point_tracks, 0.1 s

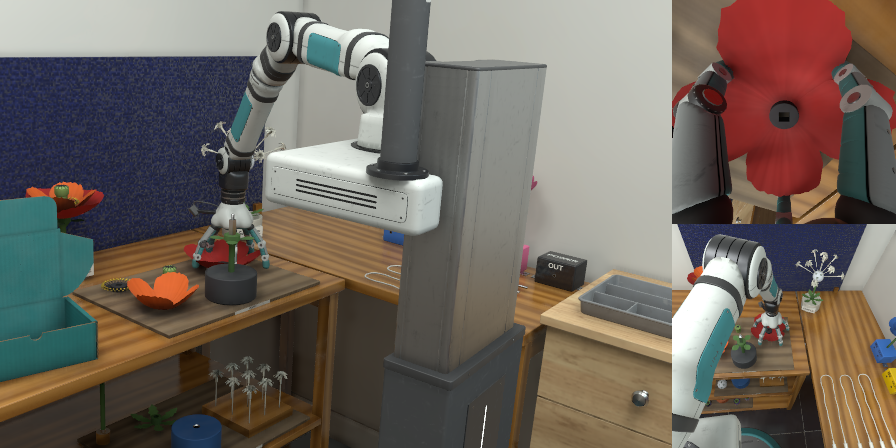R -260 89 1912, -6 96 27, 88 -7 47, 158, tips 0 -91 145, 86 -29 146, 53 72 146, -51 71 147, -85 -27 146. Camera 641, 6 -96 -26
0: (231.6, 212.3, 1.880)
1: (195.9, 262.4, 1.870)
2: (263.5, 255.5, 1.953)
3: (0.000, -0.091, 0.145)
4: (0.086, -0.029, 0.146)
5: (0.053, 0.072, 0.146)
6: (-0.051, 0.071, 0.147)
7: (-0.085, -0.027, 0.146)

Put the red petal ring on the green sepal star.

0: (232.2, 205.3, 1.875)
1: (198.3, 255.2, 1.866)
2: (261.7, 249.3, 1.946)
3: (0.000, -0.090, 0.146)
4: (0.081, -0.026, 0.148)
5: (0.051, 0.069, 0.147)
6: (-0.049, 0.068, 0.148)
7: (-0.081, -0.026, 0.148)
